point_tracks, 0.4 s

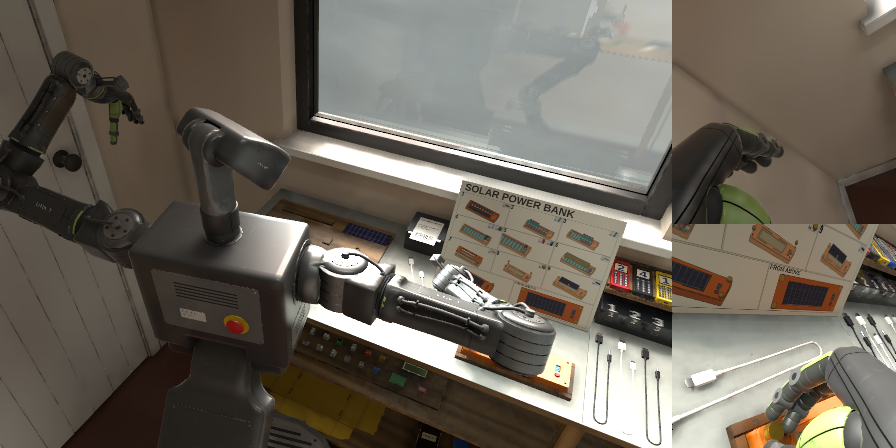R 350 253 1241, 0 78 63, 96 -18 22, 11, tips 14 33 124, 24 61 125, 6 58 125, -10 43 56, -22 42 51. L -544 -245 1279, -2 79 62, -24 59 -77, 96, tips 15 12 123, 21 -106 124, 4 -106 125, -13 -107 122, -28 -104 102. Base. Camera 1006, 3 -79 -62
0: (482.5, 290.4, 1.165)
1: (468.0, 324.8, 1.237)
2: (479.1, 321.9, 1.244)
3: (0.014, 0.033, 0.124)
4: (0.024, 0.061, 0.125)
5: (0.006, 0.058, 0.125)
6: (-0.010, 0.043, 0.056)
7: (-0.022, 0.042, 0.051)
10: (114.3, 84.4, 1.205)
11: (112.9, 139.0, 1.235)
12: (138.1, 119.0, 1.324)
13: (0.015, 0.012, 0.123)
14: (0.021, -0.106, 0.124)
15: (0.004, -0.106, 0.125)
16: (-0.013, -0.107, 0.122)
17: (-0.028, -0.104, 0.102)
base: (0.000, 0.000, 0.000)

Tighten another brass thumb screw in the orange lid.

0: (483.8, 291.8, 1.164)
1: (470.8, 329.2, 1.228)
2: (476.6, 319.1, 1.253)
3: (0.014, 0.030, 0.124)
4: (0.025, 0.065, 0.125)
5: (0.006, 0.063, 0.124)
6: (-0.010, 0.043, 0.059)
7: (-0.022, 0.041, 0.054)
10: (114.1, 84.4, 1.205)
11: (112.7, 139.0, 1.234)
12: (138.0, 119.0, 1.323)
